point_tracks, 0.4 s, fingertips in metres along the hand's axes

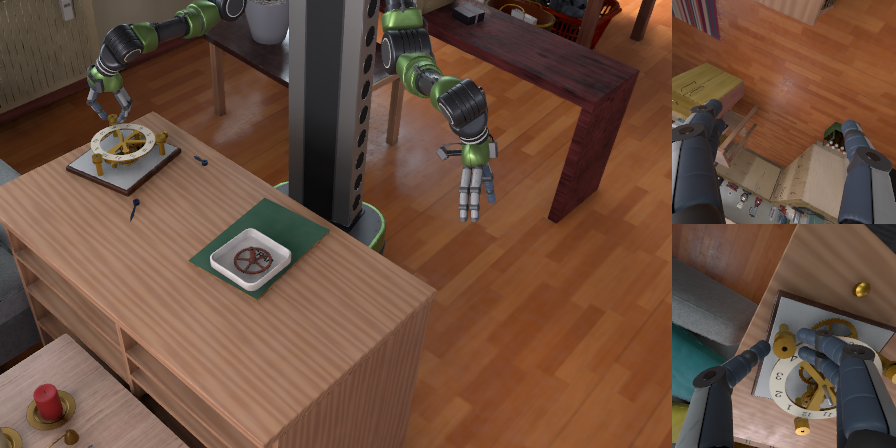R -611 -296 2066, -3 74 67, 99 9 -6, 29, tips 0 -24 145, 12 22 146, -12 23 146. L 303 -39 1585, 11 96 25, 47 -28 84, 126, tips 0 75 145, 12 -74 147, -12 -74 147. Base. Camera 2073, 4 -74 -67
0: (103.5, 76.3, 1.985)
1: (102.5, 113.8, 2.068)
2: (120.1, 115.3, 2.065)
3 thumb: (0.000, -0.024, 0.145)
4 index: (0.012, 0.022, 0.146)
5 middle: (-0.012, 0.023, 0.146)
10: (475.9, 147.7, 1.555)
11: (490.1, 195.7, 1.646)
12: (468.2, 213.4, 1.524)
13 thumb: (0.000, 0.075, 0.145)
14 index: (0.012, -0.074, 0.147)
15 middle: (-0.012, -0.074, 0.147)
base: (0.000, 0.000, 0.000)

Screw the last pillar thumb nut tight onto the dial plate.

0: (103.7, 76.4, 1.985)
1: (103.7, 116.7, 2.056)
2: (117.9, 112.7, 2.073)
3 thumb: (0.000, -0.019, 0.145)
4 index: (0.012, 0.019, 0.146)
5 middle: (-0.012, 0.019, 0.146)
10: (475.8, 147.9, 1.554)
11: (490.0, 195.8, 1.646)
12: (468.1, 213.6, 1.524)
